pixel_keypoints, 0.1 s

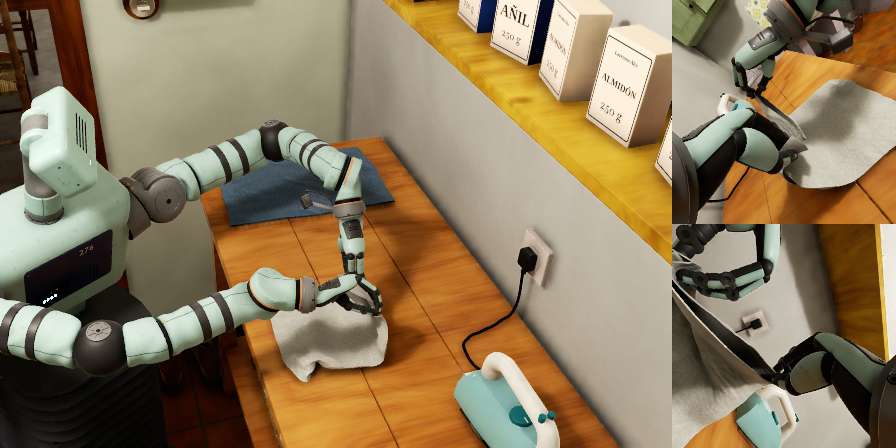R 68 156 1355, 74 61 29, 67 -73 -15, 0, tips 13 35 103, 18 48 105, 4 44 104. L 27 100 1484, -3 81 58, -33 -56 76, 2, tips 14 -34 102, 17 -49 105, 4 -49 105. Camera 1924, 4 -81 -59

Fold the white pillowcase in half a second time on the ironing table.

R488565498531630498538618499t500506498i499493498m500500500 L514499499510568497513575500t501486494i500513495m499505498
